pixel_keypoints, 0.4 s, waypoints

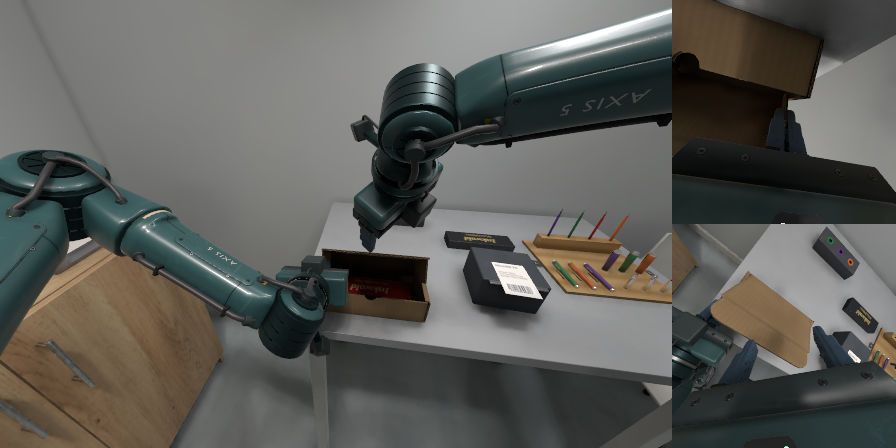R 83 4 394, 7 46 89, 74 -62 26, 78. L -24 87 493, 13 -13 98, -99 -3 13, 2. Base. Camera 419, 0 -85 -52

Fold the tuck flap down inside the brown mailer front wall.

R559469554528554542567498538 L473598504480563504493564503 B500500500
